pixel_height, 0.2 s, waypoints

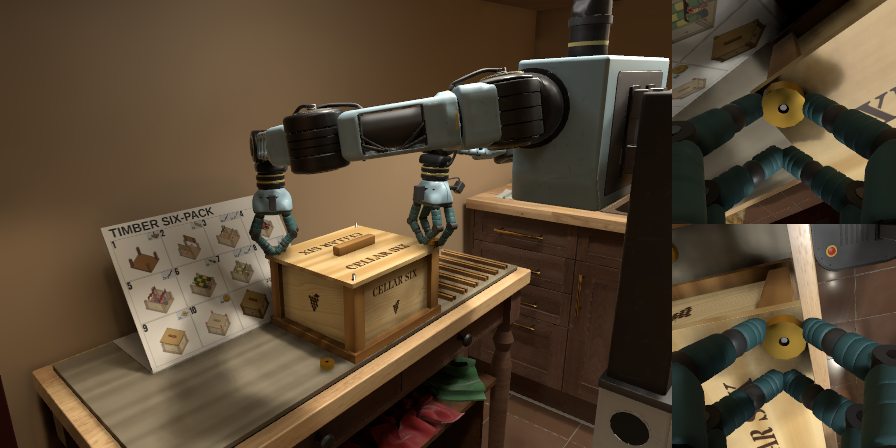R 198 337 1047, -6 100 -4, 56 0 -83, 19, tips 19 -17 130, 19 18 130, -19 5 126, -19 -6 126. L -142 337 1008, 1 100 -8, 99 0 16, 19, tips 20 17 129, 19 -18 130, -19 -6 126, -19 4 125. Base. Camera 533, -1 27 96, 100 3 0

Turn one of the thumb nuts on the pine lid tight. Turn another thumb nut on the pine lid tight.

R428238196500500501520t500490501i500511501m500518503r500483503 L272248197500531500486t499480491i501532483m500516489r500484490 B500500500
